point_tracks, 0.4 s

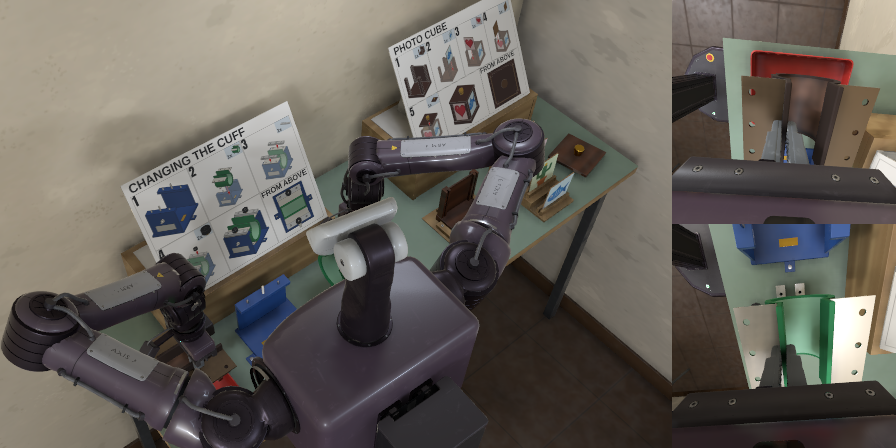R 55 57 1731, -2 63 77, -63 -61 49, 6. L -281 275 1574, -2 64 77, -63 -60 49, 6. Base. Camera 1572, 2 -64 -77
0: (362.1, 214.0, 1.638)
1: (363.5, 252.5, 1.724)
2: (356.0, 245.2, 1.737)
10: (187.8, 327.6, 1.482)
11: (191.9, 355.1, 1.580)
12: (199.0, 364.0, 1.568)
base: (0.000, 0.000, 0.000)

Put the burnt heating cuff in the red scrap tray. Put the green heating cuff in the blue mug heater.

0: (326.5, 236.6, 1.598)
1: (328.7, 274.2, 1.685)
2: (322.8, 268.1, 1.695)
10: (179.2, 332.1, 1.474)
11: (184.5, 360.4, 1.572)
12: (189.8, 367.3, 1.562)
